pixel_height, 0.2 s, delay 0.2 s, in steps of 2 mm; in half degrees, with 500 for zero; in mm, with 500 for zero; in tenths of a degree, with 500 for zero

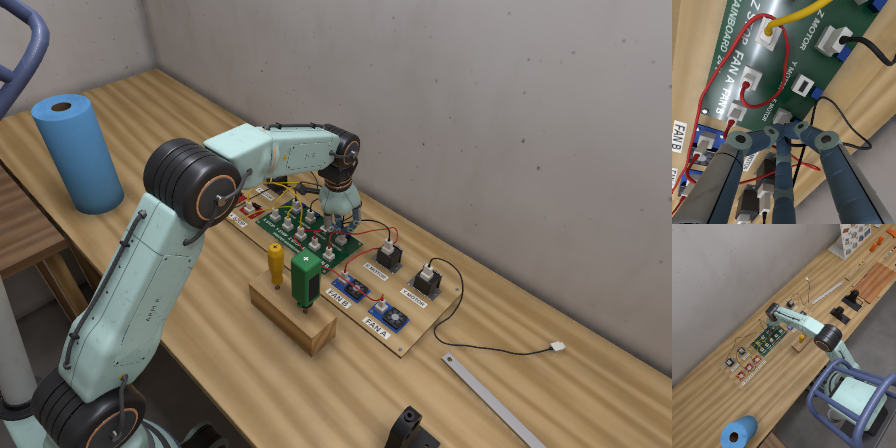R 43 753 782, 9 99 9, 69 -13 71, 0, tips 0 -7 146, 6 3 147, -7 4 147. Base. Camera 1679, 3 69 73, 100 -4 0

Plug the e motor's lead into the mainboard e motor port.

R340230459499500501500t500500499i497499497m504498497 B500500500
